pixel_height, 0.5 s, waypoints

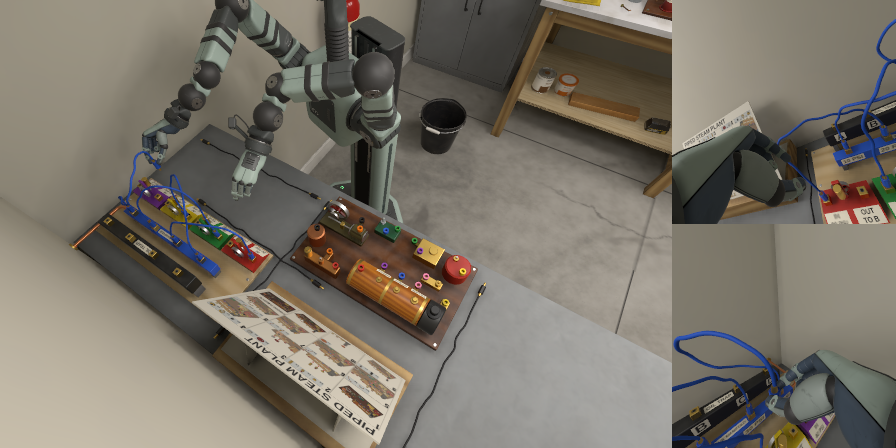R -534 730 658, -12 63 -76, -99 -1 15, 3, tips 13 29 104, 14 50 105, 6 38 52, -8 37 46. L -278 723 536, -34 93 -15, 19 22 96, 14, tips 13 -21 104, 13 -58 105, 5 -36 62, -9 -34 56. Base. Camera 994, -4 86 52, 100 5 0

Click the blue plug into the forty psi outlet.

R145166177502571501497t501510497i501490497m500500500r500500500 L276216159480530444501t500500500i500500500m500500500r500500500 B500500500
